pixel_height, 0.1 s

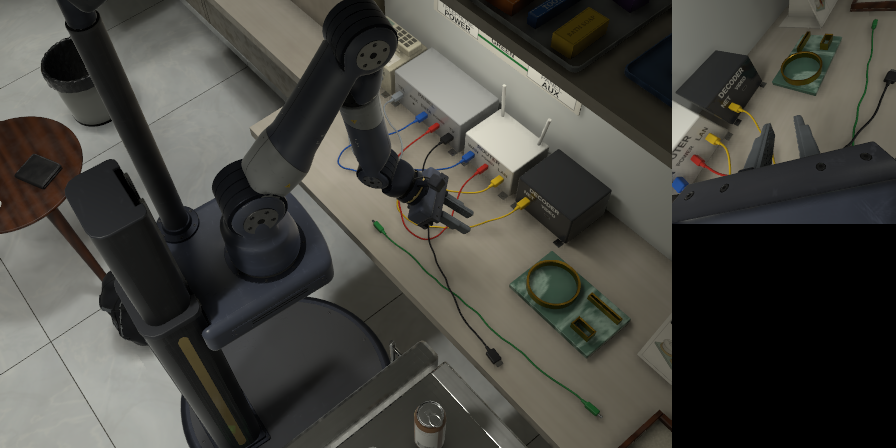R 147 1307 868, 76 62 -18, -24 1 -97, 29. Camera 1418, -7 83 55, 100 9 0

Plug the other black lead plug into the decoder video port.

R469238112500520499500
